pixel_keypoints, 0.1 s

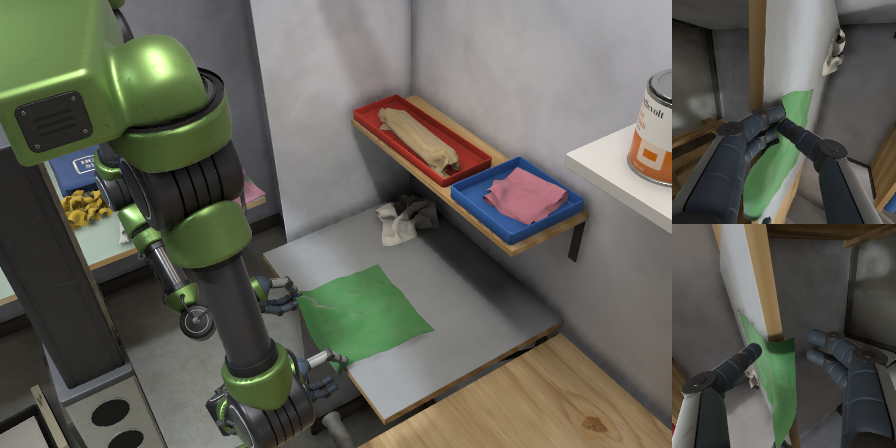R -2 312 1349, 79 4 61, -38 82 43, 49, tips 0 -34 145, 12 33 146, -12 33 146. L -92 162 1477, 78 5 62, 36 -85 -38, 0, tips 0 0 144, 12 -8 148, -12 -9 148. Base. Camera 1997, -7 -76 -64

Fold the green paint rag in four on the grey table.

R451728500505699499491739501t500500500i500500500m500501500 L414605499460597499457607499t500486492i500518492m500517492 B500500500
